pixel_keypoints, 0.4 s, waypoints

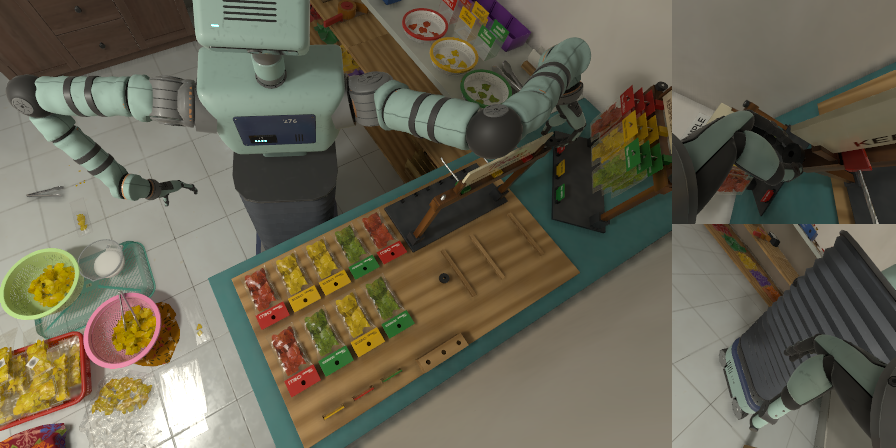R -540 -94 1153, -4 42 91, 82 -50 27, 81, tips 13 -10 103, 18 89 104, 3 90 105. L 545 -212 837, -5 41 91, -86 -48 17, 21, tips 12 -20 104, 18 -55 105, 3 -52 105. Base. Camera 1749, 4 -41 -91

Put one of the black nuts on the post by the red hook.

R330430500 L748323504708372502718378505t501491498i499506498m500503499 B500500500
